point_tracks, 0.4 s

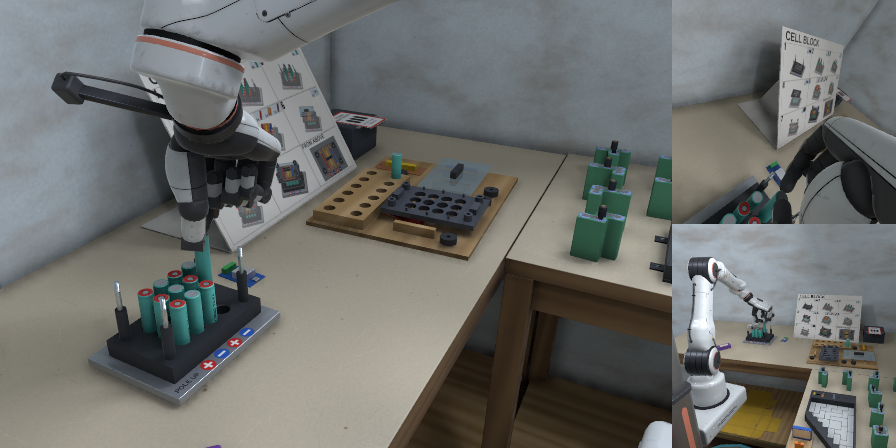R -158 16 747, -12 87 47, 7 -47 88, 2, tips 24 50 155, 25 82 158, 9 64 89, -14 61 79, -31 60 72. Base. Camera 469, 0 -90 -44
0: (204.1, 142.3, 0.691)
1: (199.3, 241.1, 0.738)
2: (204.1, 232.2, 0.757)
3: (0.024, 0.050, 0.155)
4: (0.025, 0.082, 0.158)
5: (0.009, 0.064, 0.089)
6: (-0.014, 0.061, 0.079)
7: (-0.031, 0.060, 0.072)
base: (0.000, 0.000, 0.000)

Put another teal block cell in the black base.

0: (206.1, 166.5, 0.702)
1: (200.9, 261.5, 0.751)
2: (205.2, 252.8, 0.768)
3: (0.026, 0.058, 0.151)
4: (0.027, 0.075, 0.153)
7: (-0.030, 0.059, 0.072)
